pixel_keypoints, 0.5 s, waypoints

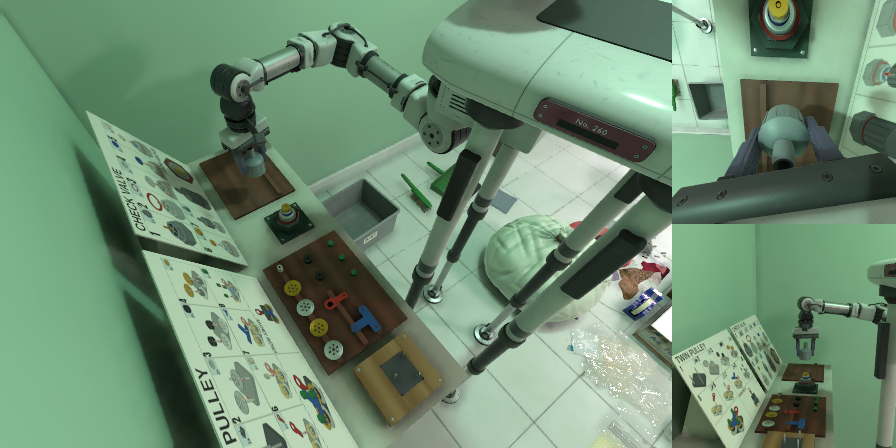R -215 -158 898, 1 60 80, -65 62 -45, 55. Base. Camera 744, -1 -60 -80

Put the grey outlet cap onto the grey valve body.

R428384445436427454438455447 B500500500
